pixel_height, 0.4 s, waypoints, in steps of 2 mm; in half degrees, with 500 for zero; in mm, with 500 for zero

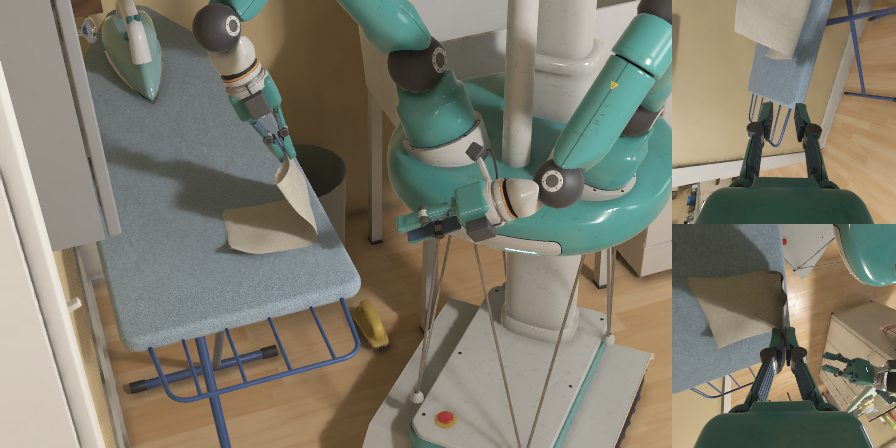R -140 983 1492, 36 93 -4, 91 -34 22, 2. L 54 1037 1343, -90 41 15, 44 82 36, 28. Camera 1996, -4 60 80, 100 6 0

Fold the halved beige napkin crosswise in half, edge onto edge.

R252168494504500484498 L411227480500500500500
